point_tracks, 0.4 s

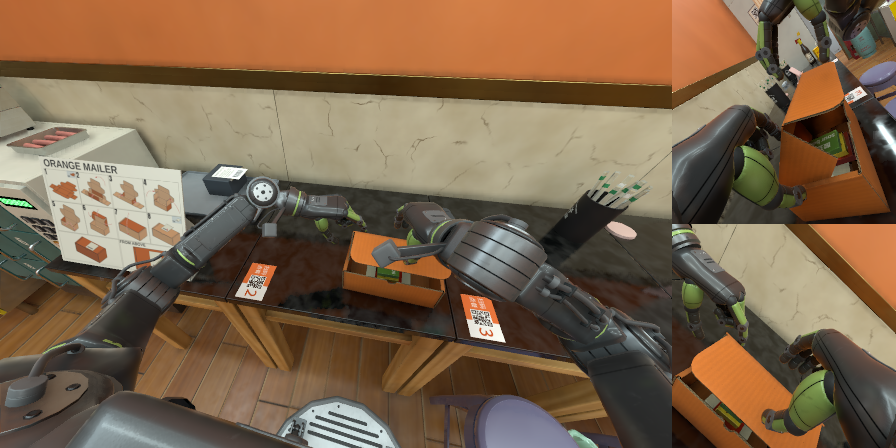R 136 34 447, -2 46 89, -3 -89 46, 62, tips 15 8 124, 21 85 125, 4 85 125, -12 86 122, -28 87 110. L 32 27 556, 50 62 60, -87 37 34, 42, tips 15 -8 125, 15 -86 125, 6 -44 74, -10 -40 66, -22 -39 60. Base. Camera 551, 0 -72 -70
0: (426.1, 208.7, 0.341)
1: (407.1, 259.6, 0.428)
2: (400.0, 221.8, 0.466)
3: (0.015, 0.008, 0.124)
4: (0.021, 0.085, 0.125)
5: (0.004, 0.085, 0.125)
6: (-0.012, 0.086, 0.122)
7: (-0.028, 0.087, 0.110)
10: (322.0, 200.8, 0.483)
11: (337.1, 238.0, 0.566)
12: (359.1, 229.3, 0.545)
13: (0.015, -0.008, 0.125)
14: (0.015, -0.086, 0.125)
15: (0.006, -0.044, 0.074)
16: (-0.010, -0.040, 0.066)
17: (-0.022, -0.039, 0.060)
base: (0.000, 0.000, 0.000)

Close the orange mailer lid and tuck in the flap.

0: (420.5, 229.8, 0.370)
1: (402.4, 269.0, 0.464)
2: (396.7, 232.2, 0.496)
7: (-0.027, 0.087, 0.110)
10: (322.1, 201.1, 0.483)
11: (337.4, 238.2, 0.565)
12: (358.7, 229.8, 0.545)
13: (0.015, -0.009, 0.125)
14: (0.016, -0.081, 0.126)
17: (-0.021, -0.039, 0.060)
